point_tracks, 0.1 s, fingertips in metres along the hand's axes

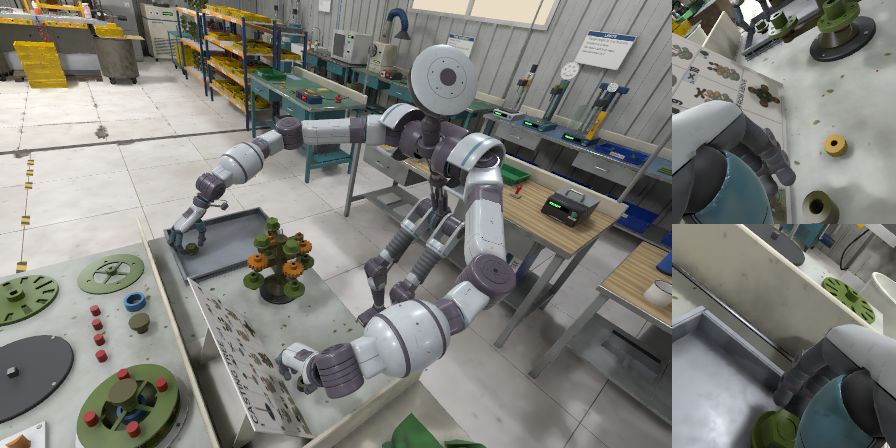R -570 86 1226, -12 82 57, -70 33 -63, 50, tips 21 23 153, 34 93 154, 9 94 154. L -96 411 822, -13 81 58, 76 45 -46, 42, tips 21 -27 153, 33 -89 154, 9 -89 154. Base. Camera 1643, 12 -81 -57
0: (185.8, 219.8, 1.158)
1: (199.0, 241.6, 1.248)
2: (181.2, 248.2, 1.204)
3 thumb: (0.021, 0.023, 0.153)
4 index: (0.034, 0.093, 0.154)
5 middle: (0.009, 0.094, 0.154)
10: (301.5, 352.9, 0.753)
11: (306.9, 386.8, 0.808)
12: (290.4, 370.8, 0.837)
13 thumb: (0.021, -0.027, 0.153)
14 index: (0.033, -0.089, 0.154)
15 middle: (0.009, -0.089, 0.154)
base: (0.000, 0.000, 0.000)

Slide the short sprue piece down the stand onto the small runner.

0: (185.9, 219.8, 1.159)
1: (198.6, 241.7, 1.247)
2: (181.7, 248.0, 1.205)
3 thumb: (0.021, 0.027, 0.153)
4 index: (0.034, 0.090, 0.154)
5 middle: (0.009, 0.091, 0.154)
10: (301.6, 352.6, 0.754)
11: (307.0, 386.6, 0.808)
12: (290.4, 370.5, 0.837)
13 thumb: (0.021, -0.026, 0.153)
15 middle: (0.009, -0.090, 0.154)
